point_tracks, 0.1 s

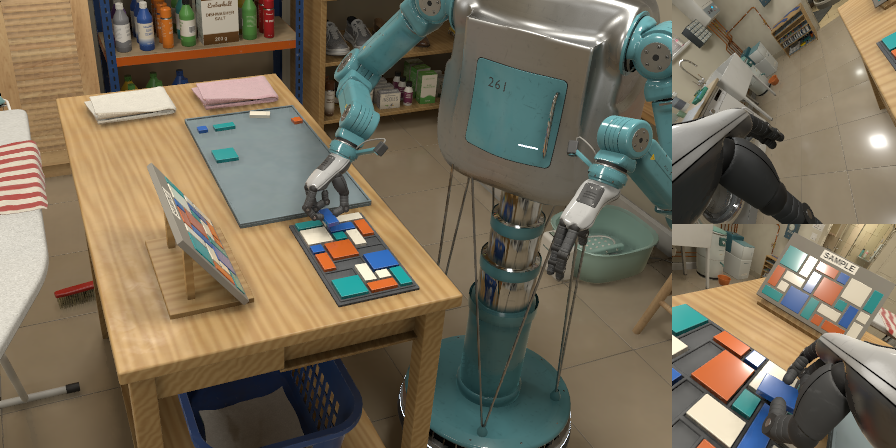R -17 -9 1673, 10 95 28, -89 22 -40, 11, tips 17 28 107, 18 64 108, 7 45 63. L 410 53 1386, -2 83 56, 62 -43 66, 96, tips 15 12 123, 21 -106 124, 4 -106 125. Base. Camera 1782, 3 -84 -54
0: (321.0, 163.9, 1.638)
1: (333.7, 217.4, 1.679)
2: (320.6, 220.6, 1.666)
3: (0.017, 0.028, 0.107)
4: (0.018, 0.064, 0.108)
5: (0.007, 0.045, 0.063)
10: (581.2, 195.3, 1.319)
11: (582.0, 238.8, 1.424)
12: (553.8, 268.8, 1.347)
13: (0.015, 0.012, 0.123)
14: (0.021, -0.106, 0.124)
15: (0.004, -0.106, 0.125)
base: (0.000, 0.000, 0.000)

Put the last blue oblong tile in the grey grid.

0: (322.0, 172.3, 1.613)
1: (335.9, 225.2, 1.657)
2: (328.7, 228.4, 1.645)
3: (0.017, 0.034, 0.104)
4: (0.019, 0.057, 0.105)
